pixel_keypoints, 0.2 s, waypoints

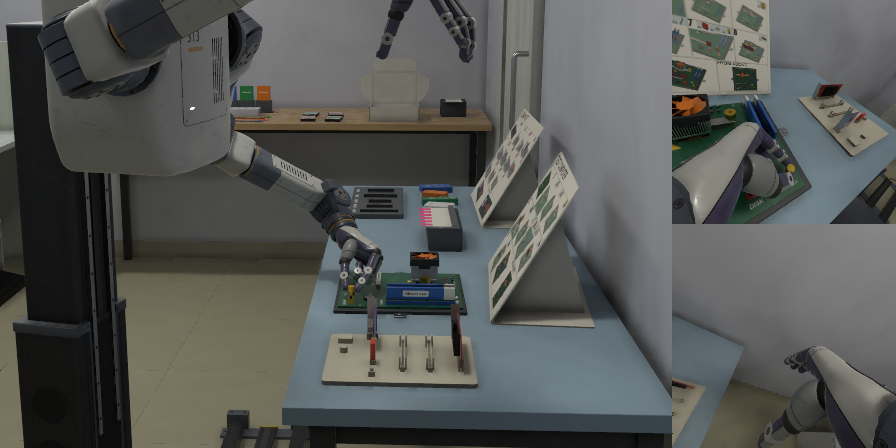R 122 -237 1437, 0 97 23, 96 6 -28, 96, tips 15 -12 123, 21 106 124, 4 106 125, -13 107 122, -28 104 102. L 35 120 2064, -26 80 -54, -96 -14 24, 2, tips 15 -33 125, 17 -56 126, 7 -44 66, -10 -42 59, -22 -41 53. Base. Camera 1431, 0 -97 -23

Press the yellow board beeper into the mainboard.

R588123500 L536517498513588500521590500t501493498i501507498m500500502r500500500l500500501 B500500500
